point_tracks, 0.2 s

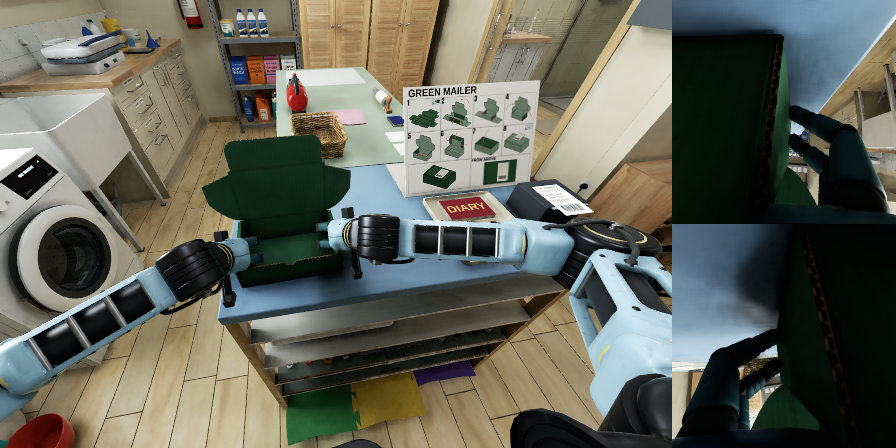R -7 19 610, -33 -1 94, -93 14 -33, 7, tips 19 -10 128, 19 13 126, -19 11 129, -19 -9 128. L -211 59 576, -4 -2 100, -99 13 -3, 3, tips 19 10 127, 19 -9 126, -19 -9 128, -19 11 129. Base. Camera 1354, 0 -72 -69
0: (352.0, 233.0, 0.497)
1: (337.4, 230.0, 0.614)
2: (327.0, 231.7, 0.605)
3: (0.019, -0.010, 0.128)
4: (0.019, 0.013, 0.126)
5: (-0.019, 0.011, 0.129)
6: (-0.019, -0.009, 0.128)
10: (220.6, 257.3, 0.456)
11: (237.3, 249.6, 0.575)
12: (247.6, 248.3, 0.576)
13: (0.019, 0.010, 0.127)
14: (0.019, -0.009, 0.126)
15: (-0.019, -0.009, 0.128)
16: (-0.019, 0.011, 0.129)
base: (0.000, 0.000, 0.000)

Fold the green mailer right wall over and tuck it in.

0: (350.5, 237.5, 0.505)
1: (337.3, 234.0, 0.623)
2: (326.7, 235.8, 0.614)
3: (0.019, -0.008, 0.127)
4: (0.019, 0.017, 0.128)
5: (-0.019, -0.001, 0.123)
6: (-0.019, 0.001, 0.124)
10: (221.0, 257.4, 0.456)
11: (238.6, 249.3, 0.576)
12: (247.4, 248.1, 0.576)
13: (0.019, 0.000, 0.123)
14: (0.020, 0.017, 0.106)
15: (-0.018, 0.021, 0.106)
16: (-0.018, -0.023, 0.107)
